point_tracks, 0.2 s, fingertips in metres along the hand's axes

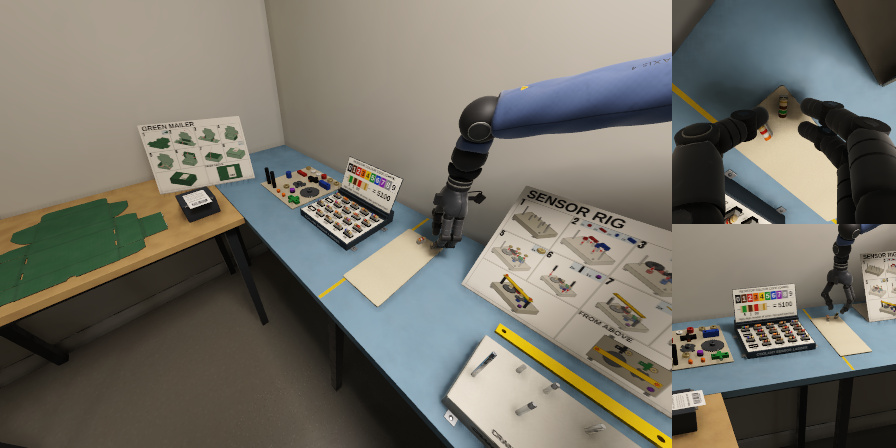R 328 39 720, 0 79 62, -5 62 -79, 35, tips 0 -30 176, 15 28 178, -15 28 178. Camera 540, 0 -78 -62
0: (450.0, 203.7, 0.646)
1: (435.7, 229.8, 0.742)
2: (441.0, 241.4, 0.698)
3 thumb: (0.000, -0.030, 0.176)
4 index: (0.015, 0.028, 0.178)
5 middle: (-0.015, 0.028, 0.178)

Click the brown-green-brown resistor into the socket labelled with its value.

0: (449.2, 205.4, 0.650)
1: (435.5, 231.9, 0.743)
2: (439.9, 241.9, 0.706)
3 thumb: (0.000, -0.025, 0.176)
4 index: (0.015, 0.024, 0.178)
5 middle: (-0.015, 0.024, 0.178)
